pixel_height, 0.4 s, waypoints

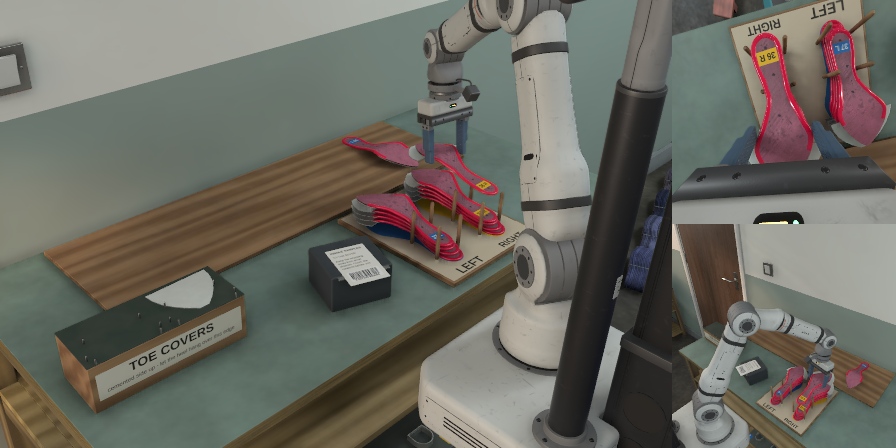R 235 694 1450, 7 99 -13, -83 -1 -56, 77. Base. Camera 833, 0 51 86, 100 -1 0

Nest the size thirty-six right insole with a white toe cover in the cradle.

R443165107499500500499 B500500500
